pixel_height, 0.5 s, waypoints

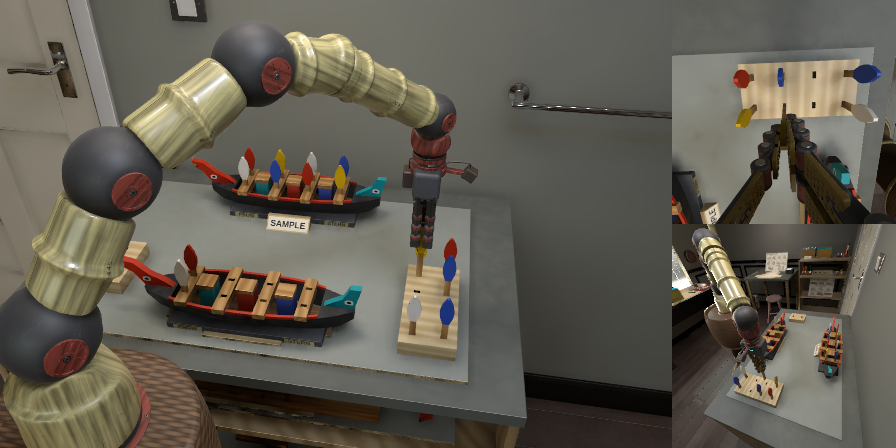R 168 771 1000, 0 100 -1, -18 -1 -98, 6. Base. Camera 966, -1 59 81, 100 1 0

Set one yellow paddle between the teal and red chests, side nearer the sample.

R418227220500500500494
